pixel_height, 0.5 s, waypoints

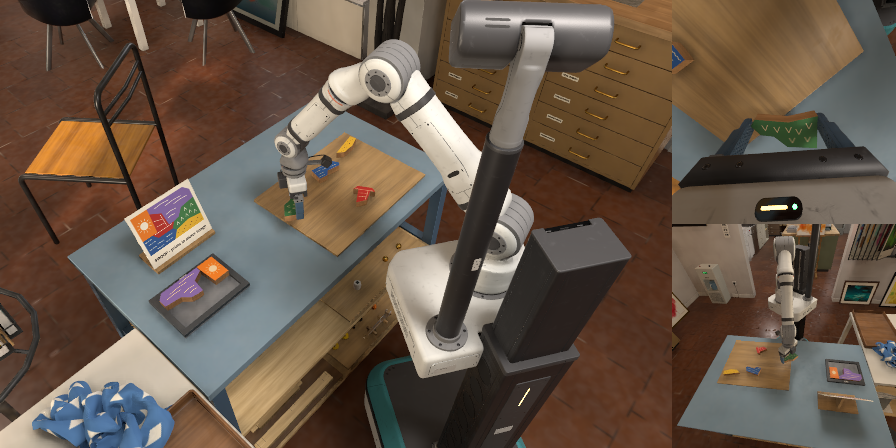R -111 1044 1030, 0 100 1, 22 1 -97, 90. Base. Camera 1138, 0 74 67, 100 0 0

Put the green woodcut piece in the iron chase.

R265227096499535500490 B500500500
